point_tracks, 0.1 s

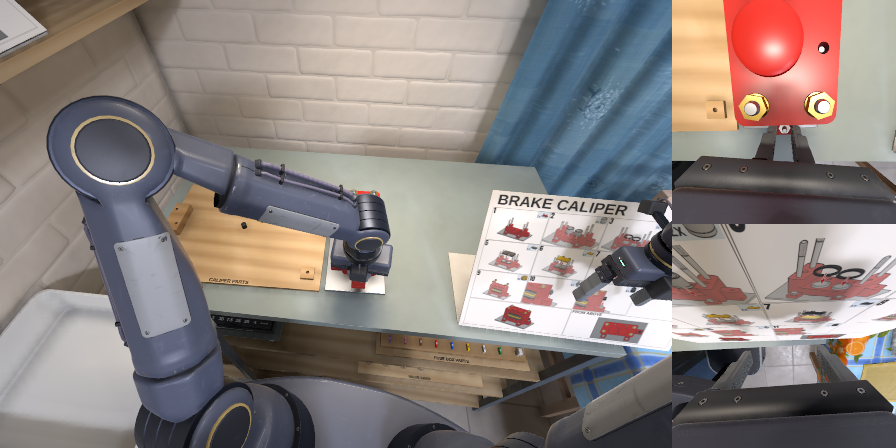R 494 130 534, -1 64 77, 100 6 -5, 92. L 50 110 649, 2 50 86, 98 15 -11, 21. Base. Head 12 50. Camera 1461, 0 -64 -77
0: (667.2, 258.9, 0.441)
1: (577.1, 292.7, 0.537)
2: (641.7, 297.4, 0.531)
10: (361.0, 250.0, 0.545)
11: (367.3, 275.0, 0.646)
12: (348.9, 271.9, 0.651)
base: (0.000, 0.000, 0.000)
head: (0.203, 0.878)

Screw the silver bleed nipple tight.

0: (667.0, 258.7, 0.442)
1: (577.0, 292.7, 0.537)
2: (641.7, 297.3, 0.531)
10: (368.4, 249.6, 0.546)
11: (368.2, 271.0, 0.653)
12: (351.1, 276.2, 0.645)
